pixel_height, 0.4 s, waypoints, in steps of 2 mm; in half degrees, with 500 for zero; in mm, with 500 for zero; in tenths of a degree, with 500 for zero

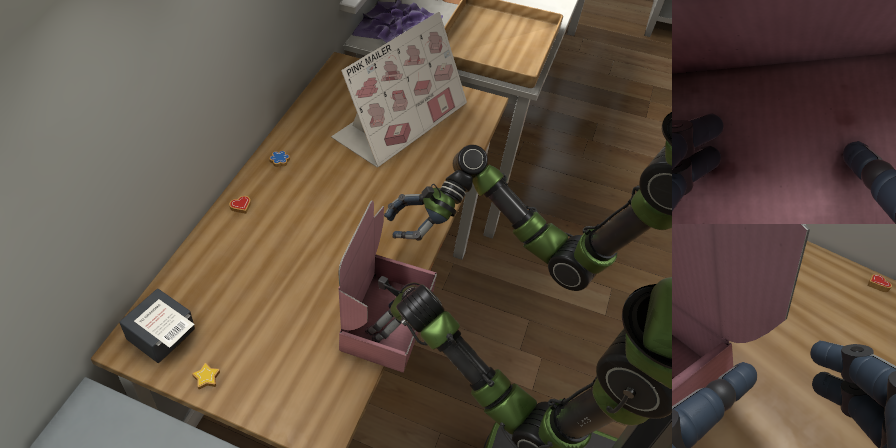R 148 1255 1121, -88 47 -13, -26 -24 94, 35, tips 0 -27 146, 12 26 146, -12 26 147. L 116 1354 911, -43 88 22, 53 5 85, 79, tips 0 48 145, 12 -47 146, -12 -49 146. Base. Camera 2156, 0 75 67, 100 0 0

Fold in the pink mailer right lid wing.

R386235448514495505501t500500500i500500500m500500500 L382321395500500498501t500502500i500500500m500502501
